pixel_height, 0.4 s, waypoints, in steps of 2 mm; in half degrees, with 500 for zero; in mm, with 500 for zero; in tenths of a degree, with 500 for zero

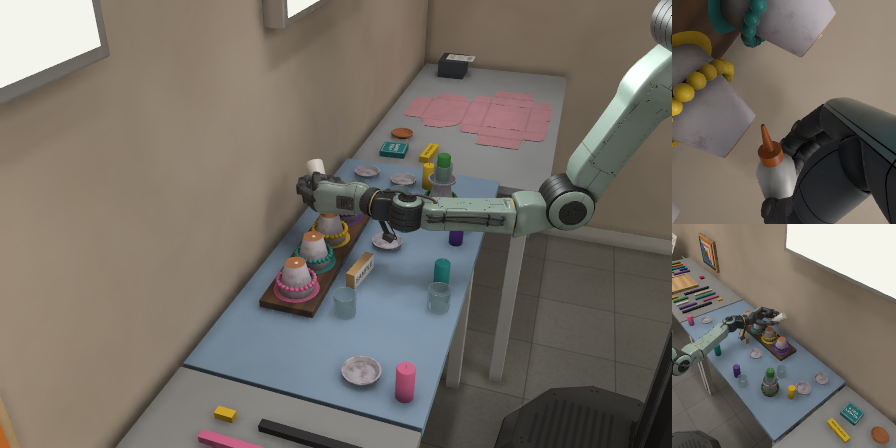R -46 717 1367, -33 -2 94, -94 0 -33, 37, tips 20 28 148, 31 84 150, 8 84 150, -13 51 67. Base. Camera 1699, 0 52 85, 100 1 0

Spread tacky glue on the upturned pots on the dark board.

R322181486500503500485t501507498i499496499m500496499r500499500 B500500500
